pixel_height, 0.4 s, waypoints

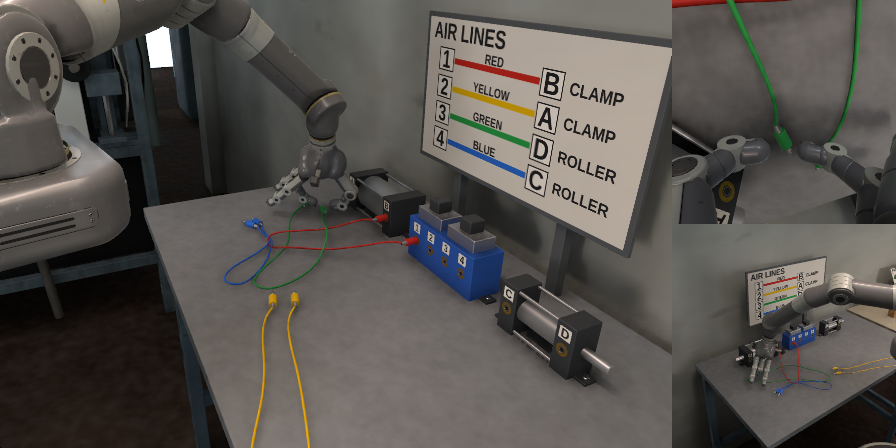R -32 537 1249, -1 96 27, -97 -7 22, 28, tips 0 -27 157, 30 124 158, 0 24 159, -30 125 157. Base. Camera 560, 0 43 90, 100 0 0

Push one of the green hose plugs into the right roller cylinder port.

R322210008500500500498t500501501i500501499m500500501r500500499 B500500500
